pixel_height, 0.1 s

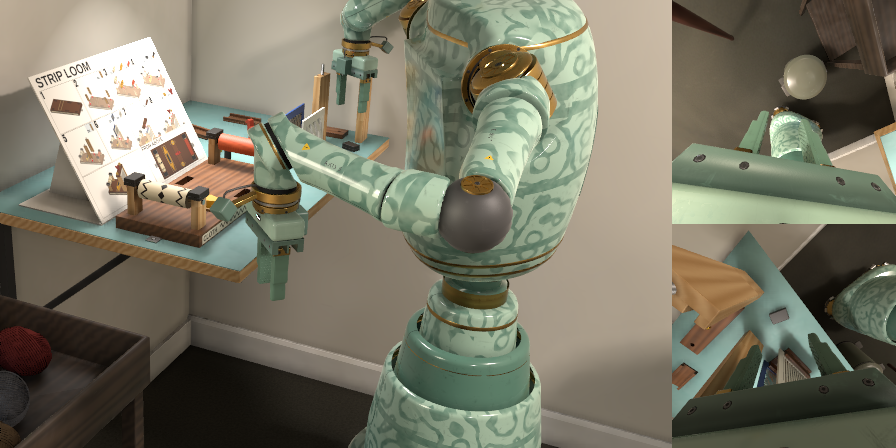R 82 621 2123, 0 100 -1, 67 0 -74, 65. L -49 616 1171, 0 100 0, -40 -1 91, 43. Base. Camera 741, 3 40 91, 100 -7 0

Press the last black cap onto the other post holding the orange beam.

R352120076500508500500 L270282124 B500500500
